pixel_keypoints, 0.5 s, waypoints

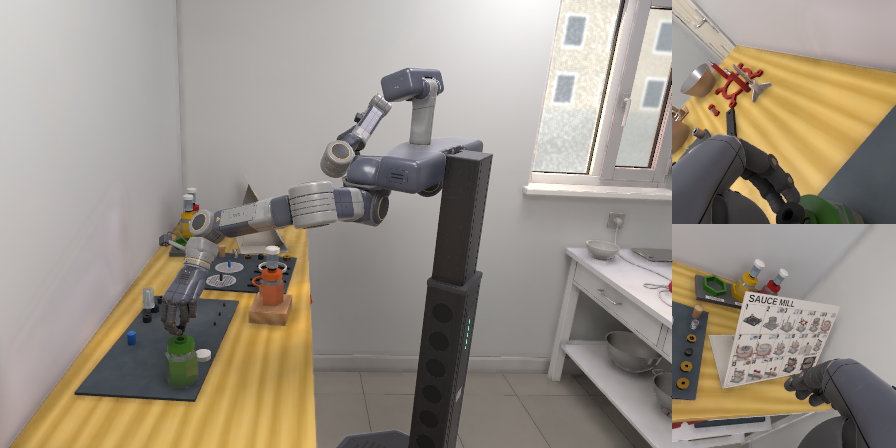R 37 -231 1873, -5 95 30, -85 -20 48, 96, tips 15 -12 123, 21 106 124, 4 106 125, -13 107 122, -28 104 102. L -358 234 1164, -6 95 29, 28 -27 92, 13, tips 15 -32 124, 24 -60 125, 6 -61 124, -10 -43 56, -22 -42 51. Base. Camera 739, 6 -95 -30

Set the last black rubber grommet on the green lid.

R511355500523408500496401500t500500500 L343589507347657501343663512t503485496i498509497m500505498r500501500l501501501 B500500500
